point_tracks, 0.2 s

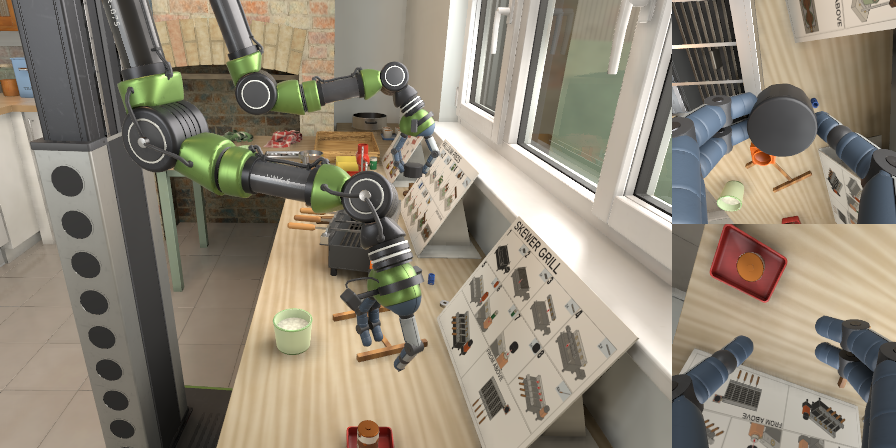R 77 191 719, -6 89 45, -56 -40 73, 48, tips 0 -33 145, 12 32 146, -12 32 146. L 209 -152 1246, -1 92 39, 93 15 -33, 41, tips 0 30 145, 12 -28 146, -12 -29 146. Base. Camera 1371, 1 -92 -39
0: (393.7, 282.0, 0.665)
1: (399.5, 360.4, 0.695)
2: (371.4, 334.0, 0.744)
3: (0.000, -0.033, 0.145)
4: (0.012, 0.032, 0.146)
5: (-0.012, 0.032, 0.146)
10: (416.3, 121.2, 1.200)
11: (424.3, 167.5, 1.236)
12: (401.7, 165.1, 1.256)
13: (0.000, 0.030, 0.145)
14: (0.012, -0.028, 0.146)
15: (-0.012, -0.029, 0.146)
base: (0.000, 0.000, 0.000)

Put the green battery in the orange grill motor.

0: (404.9, 229.0, 0.692)
1: (411.6, 306.3, 0.722)
2: (379.4, 285.1, 0.769)
3: (0.000, -0.034, 0.145)
4: (0.012, 0.033, 0.146)
10: (416.4, 121.2, 1.200)
11: (421.8, 167.2, 1.239)
12: (404.5, 165.4, 1.254)
13: (0.000, 0.005, 0.138)
14: (0.012, -0.007, 0.140)
15: (-0.012, -0.007, 0.138)
